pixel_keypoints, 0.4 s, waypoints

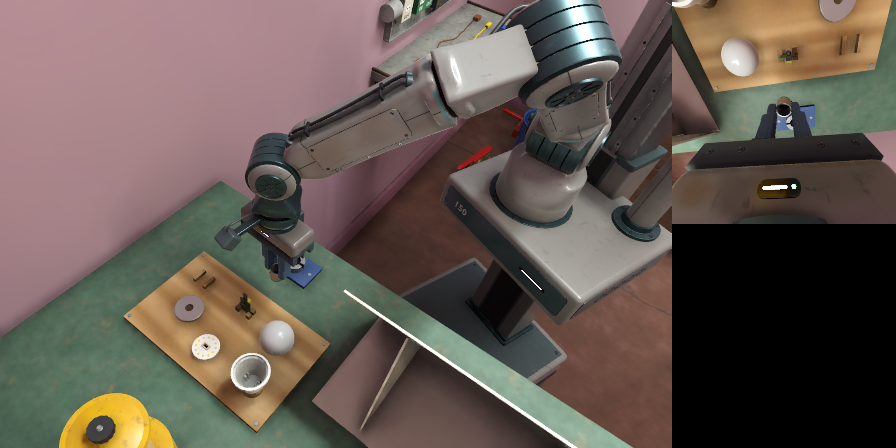R -97 70 796, -8 65 75, -77 -53 37, 21. Camera 738, 9 -65 -75

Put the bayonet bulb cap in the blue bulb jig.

R458463565461540560453523557
